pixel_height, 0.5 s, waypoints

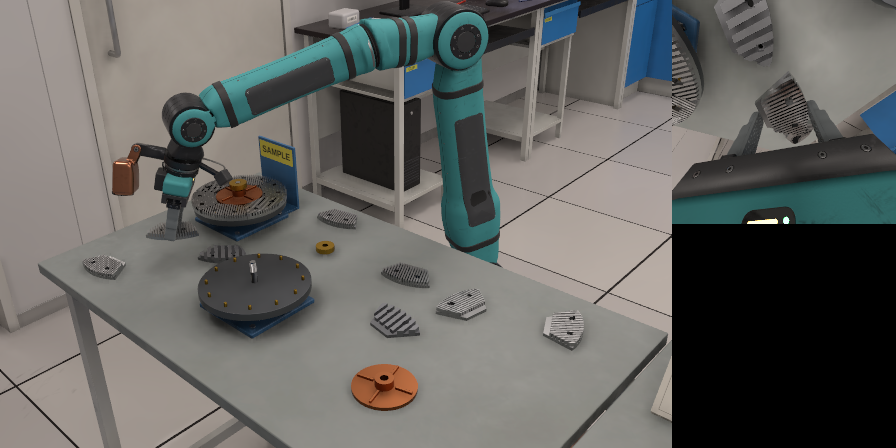R -347 667 1292, -26 97 0, 2 0 -100, 62. Camera 753, -2 46 89, 100 4 0

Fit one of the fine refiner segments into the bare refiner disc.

R187239094500571500489
